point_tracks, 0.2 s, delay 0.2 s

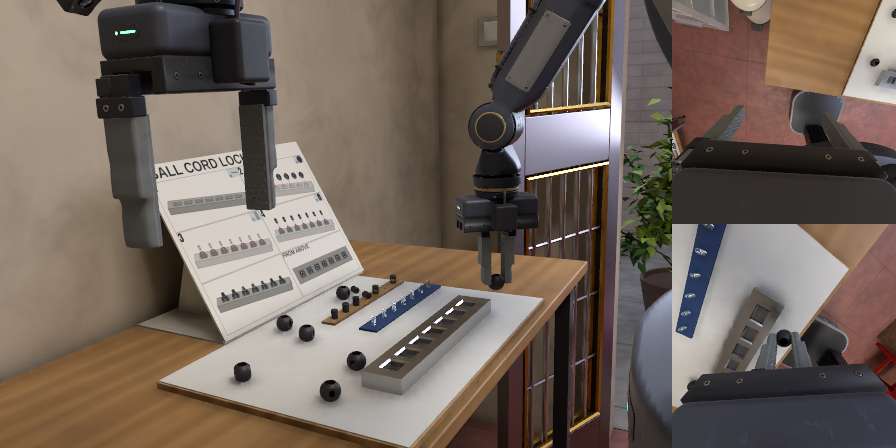R 241 77 988, 5 98 20, 99 -7 8, 20. L -82 -11 425, 5 98 20, 45 -20 87, 110. Camera 369, -5 -98 -20
0: (495.3, 195.2, 0.963)
1: (482.2, 274.9, 0.986)
2: (507.9, 273.0, 0.989)
10: (189.8, 13.1, 0.400)
11: (262.7, 190.7, 0.481)
12: (135.4, 227.6, 0.368)

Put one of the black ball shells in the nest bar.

0: (469.2, 197.0, 0.983)
1: (458.7, 273.2, 1.015)
2: (480.3, 275.2, 1.000)
10: (189.4, 13.3, 0.401)
11: (262.3, 190.8, 0.481)
12: (134.8, 227.8, 0.368)
